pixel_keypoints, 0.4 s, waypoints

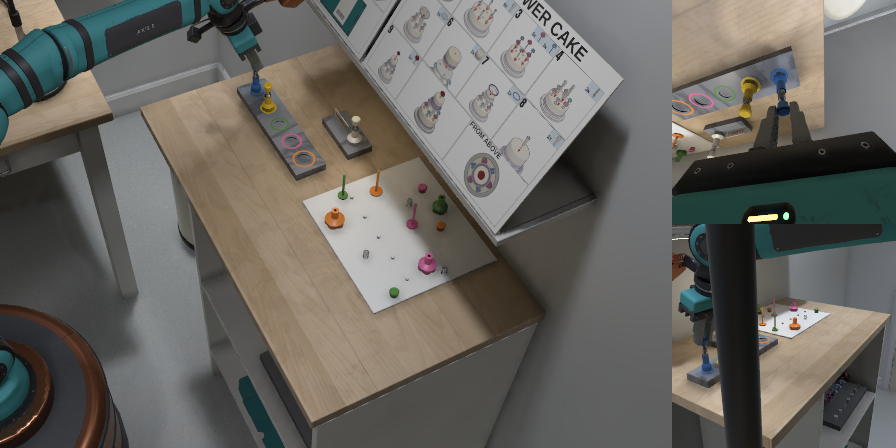R -174 -350 1908, 28 47 84, -41 -73 54, 17. Camera 1415, 4 -61 -79

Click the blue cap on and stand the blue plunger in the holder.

R400212506422269508419260503
